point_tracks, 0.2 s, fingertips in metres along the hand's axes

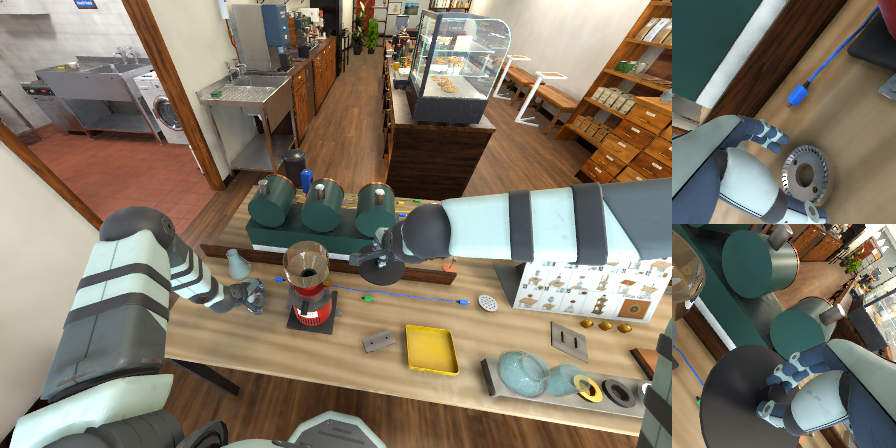R 104 80 538, 0 71 71, 2 -71 71, 15, tips 13 24 105, 20 51 106, 6 53 106, -9 36 47. L -276 256 788, -1 71 70, -9 70 -71, 70, tips 12 2 105, 20 -80 105, 5 -80 105, -8 -34 55. Base. Head 10 45. Camera 1563, 0 -71 -71
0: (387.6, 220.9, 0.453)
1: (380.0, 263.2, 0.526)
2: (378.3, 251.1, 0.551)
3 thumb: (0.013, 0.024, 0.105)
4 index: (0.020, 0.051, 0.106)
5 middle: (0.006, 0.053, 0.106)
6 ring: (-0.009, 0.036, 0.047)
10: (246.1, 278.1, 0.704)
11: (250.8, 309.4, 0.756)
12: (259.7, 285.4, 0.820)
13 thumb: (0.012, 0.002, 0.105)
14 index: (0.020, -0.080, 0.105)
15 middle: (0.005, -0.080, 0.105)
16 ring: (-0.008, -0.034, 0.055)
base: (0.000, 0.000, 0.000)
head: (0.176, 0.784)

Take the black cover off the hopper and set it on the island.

0: (406.6, 233.8, 0.474)
1: (396.2, 270.1, 0.552)
2: (395.6, 263.3, 0.566)
3 thumb: (0.016, 0.051, 0.094)
4 index: (0.018, 0.038, 0.101)
5 middle: (0.005, 0.039, 0.099)
6 ring: (-0.009, 0.036, 0.048)
10: (244.5, 274.2, 0.688)
11: (249.4, 306.5, 0.740)
12: (258.5, 282.1, 0.804)
13 thumb: (0.013, 0.002, 0.105)
16 ring: (-0.008, -0.033, 0.055)
